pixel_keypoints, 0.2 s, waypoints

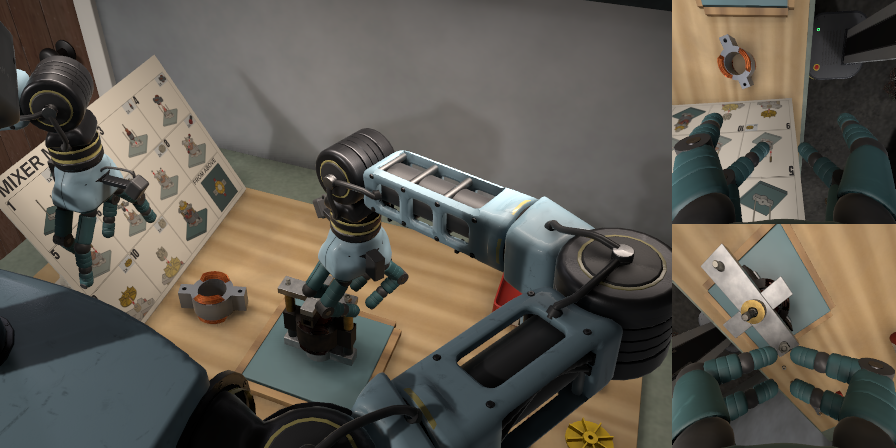R 24 107 851, 1 77 64, 86 -33 39, 10, tips 19 -13 109, 19 13 109, -19 13 109, -19 -13 109. L -306 25 869, 2 77 63, -39 59 -71, 112, tips 19 64 132, 19 -71 129, -19 -24 131, -19 24 131. Base. Camera 780, -1 -77 -64

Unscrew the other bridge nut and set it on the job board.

R512529504503633509522630497t500500500i500500500m500500500r500500500 L247416500t500500500i500500500m500500501r500500500 B500499500
